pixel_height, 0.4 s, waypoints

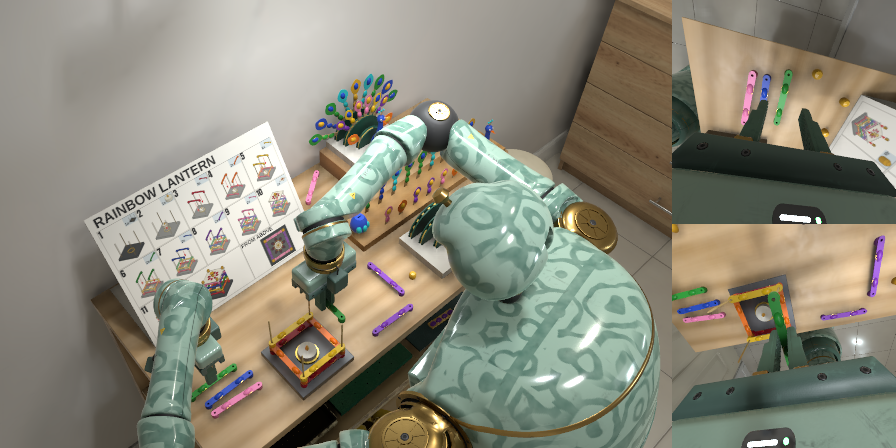R -19 1007 683, 0 100 -1, 74 1 67, 11. L -244 1090 589, 0 100 0, -66 0 75, 44. Base. Camera 1166, 0 76 65, 100 0 0

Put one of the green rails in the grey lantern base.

R324304142500500501489 L202367076 B500500500
